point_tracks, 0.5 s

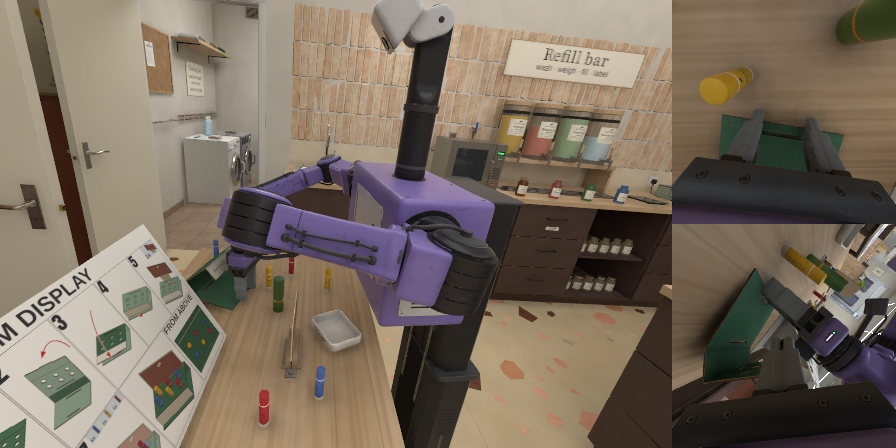R -284 75 909, 13 69 -71, 82 -48 -32, 3. L -249 181 860, -6 93 35, -15 34 -93, 48. Base. Camera 512, 9 -93 -36
0: (241.4, 220.6, 0.994)
1: (235.3, 250.5, 0.913)
2: (240.8, 247.0, 0.905)
10: (243.6, 249.4, 0.817)
11: (239.9, 295.3, 0.828)
12: (250.4, 282.0, 0.892)
base: (0.000, 0.000, 0.000)

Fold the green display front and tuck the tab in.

0: (252.0, 222.5, 0.971)
1: (241.3, 258.7, 0.921)
2: (247.6, 258.8, 0.917)
10: (242.0, 254.0, 0.821)
11: (238.9, 299.9, 0.831)
12: (249.5, 286.3, 0.895)
